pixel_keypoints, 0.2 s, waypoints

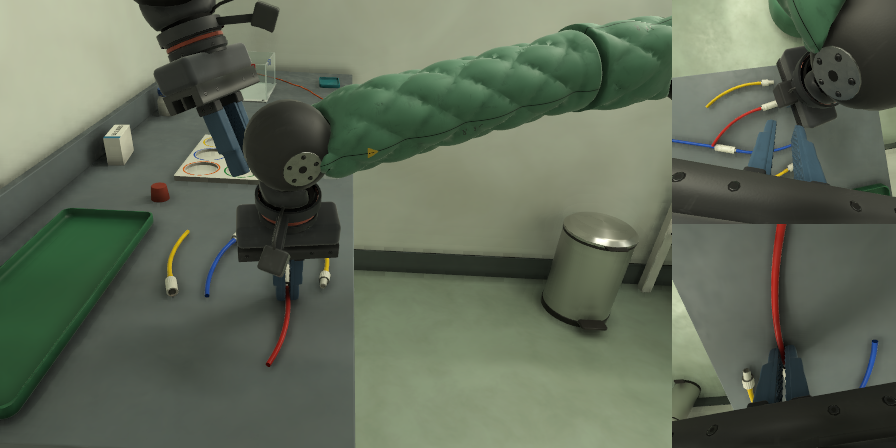R -61 80 625, -7 75 66, -99 4 -15, 5. L -104 -72 572, 33 89 32, -38 44 -81, 19. Camera 391, 4 -87 -48

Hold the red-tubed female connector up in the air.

R451485500466593501433596498 L365248500
